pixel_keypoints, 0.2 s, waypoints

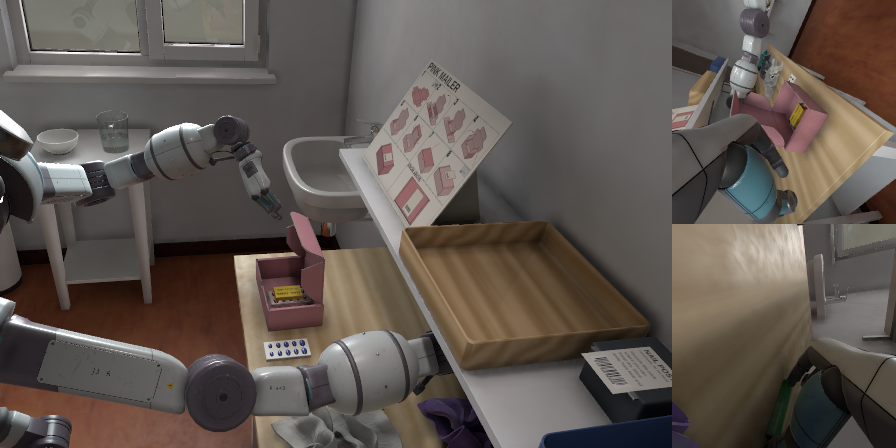R 306 319 1366, 65 52 56, -30 -51 81, 53, tips 20 8 153, 20 109 154, 9 54 83. L -169 -39 1648, 48 66 57, -26 -51 82, 10, tips 22 -37 153, 24 -79 155, 9 -55 93. Base. Camera 1746, 8 -85 -51

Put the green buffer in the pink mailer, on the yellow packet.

R601667497635711502623686493t502512500i502487500m500500497 L416434500439475498441481502t500500500m500501499 B500500500
